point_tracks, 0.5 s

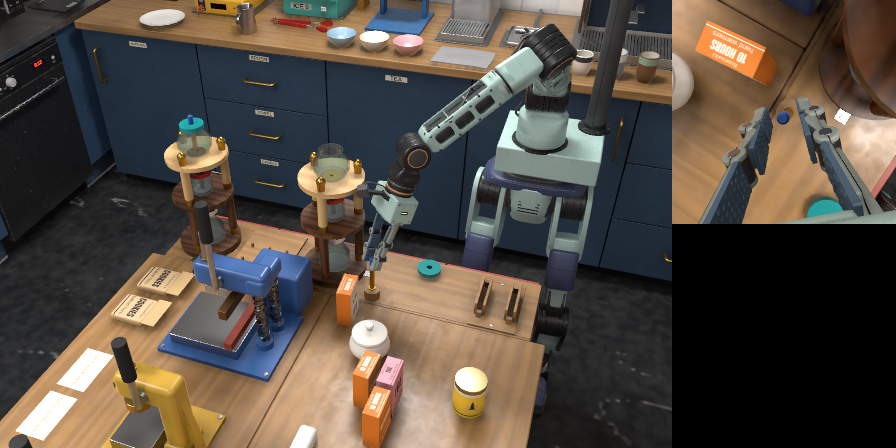R 88 79 1642, -29 84 46, -41 -54 74, 29. Base. Camera 1172, -3 -80 -60
0: (388.7, 213.5, 1.587)
1: (377.1, 262.8, 1.624)
2: (367.8, 250.8, 1.660)
base: (0.000, 0.000, 0.000)

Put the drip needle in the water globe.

0: (388.7, 213.5, 1.587)
1: (374.3, 259.1, 1.635)
2: (370.5, 254.3, 1.649)
